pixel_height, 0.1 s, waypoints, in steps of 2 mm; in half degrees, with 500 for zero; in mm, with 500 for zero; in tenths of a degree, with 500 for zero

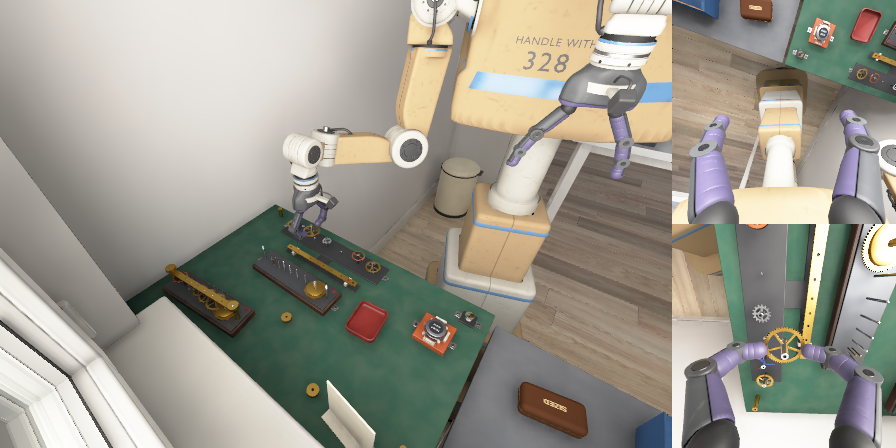R -79 546 625, 0 100 0, -62 0 -79, 36, tips 0 -26 130, 0 26 130. L 364 257 449, 0 100 0, -95 0 31, 126, tips 0 75 146, 0 -74 147. Base. Camera 1448, -2 64 77, 100 2 0

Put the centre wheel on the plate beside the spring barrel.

R306249452500500500485t500501500i500498499 L564163595500500500500 B500500500
